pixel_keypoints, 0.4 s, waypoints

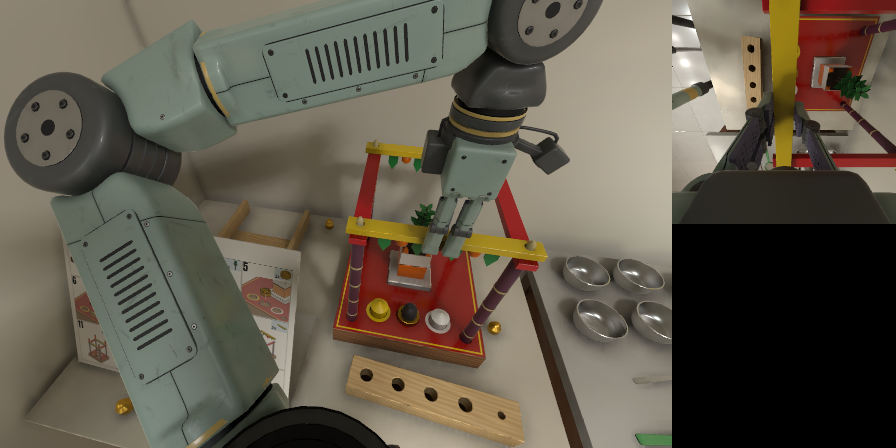R 139 14 385, 0 72 70, 20 -68 70, 23. Base. Head -14 44. Camera 1345, 0 -72 -70

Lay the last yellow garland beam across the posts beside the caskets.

R633394500605540483602492515
